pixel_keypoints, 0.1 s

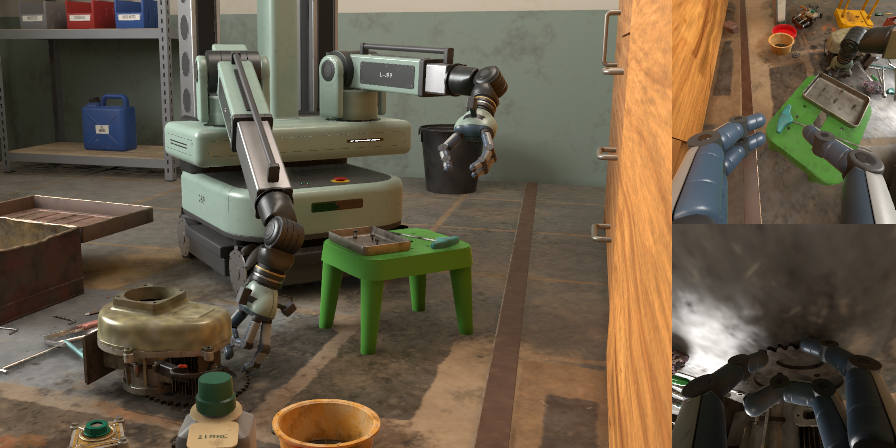R -185 249 1523, -36 93 1, 60 24 -76, 10, tips 0 -25 140, 12 26 145, -12 -21 97. L 263 -118 1711, -33 80 -50, -89 -9 45, 40, tips 0 29 145, 12 -28 147, -12 -28 147. Camera 585, 0 -98 -21

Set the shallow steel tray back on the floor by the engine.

R417617492388701493397712490t500500500i500501503m500499500 L639351500612413499636416501t500500500i500500500m500500500
